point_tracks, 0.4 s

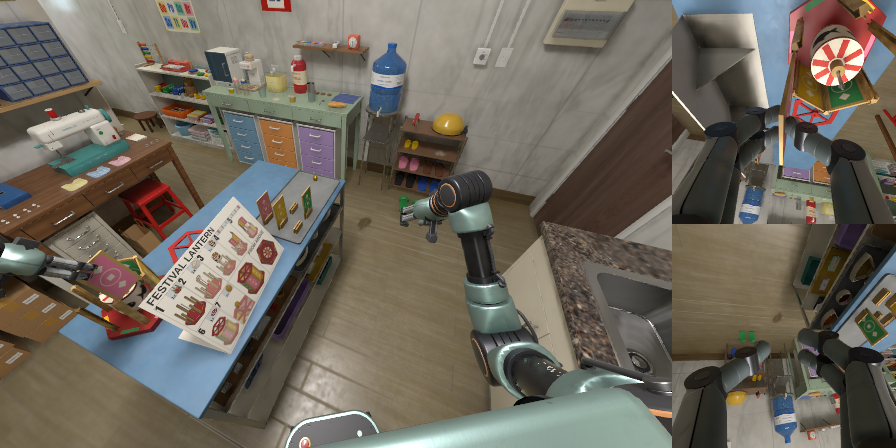R 228 -8 674, -8 24 97, -99 -15 -4, 26, tips 0 -22 146, 12 21 146, -12 21 147. L -616 113 570, 22 37 90, -94 -16 30, 0, tips 0 7 145, 12 -7 146, -12 -7 146. Base. Camera 804, 0 -69 -73
0: (433.8, 207.9, 0.557)
1: (421.3, 221.5, 0.675)
2: (405.8, 219.1, 0.673)
3: (0.000, -0.022, 0.146)
4: (0.012, 0.021, 0.146)
5: (-0.012, 0.021, 0.147)
10: (12.1, 257.6, 0.462)
11: (81.9, 268.1, 0.573)
12: (86.9, 269.9, 0.567)
13: (0.000, 0.007, 0.145)
14: (0.012, -0.007, 0.146)
15: (-0.012, -0.007, 0.146)
base: (0.000, 0.000, 0.000)

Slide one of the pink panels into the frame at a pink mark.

0: (433.7, 207.8, 0.558)
1: (421.3, 221.4, 0.675)
2: (405.7, 219.0, 0.673)
10: (29.0, 255.9, 0.484)
11: (91.5, 269.0, 0.593)
12: (96.4, 270.7, 0.587)
13: (0.000, -0.021, 0.126)
14: (0.012, 0.018, 0.132)
15: (-0.012, 0.015, 0.133)
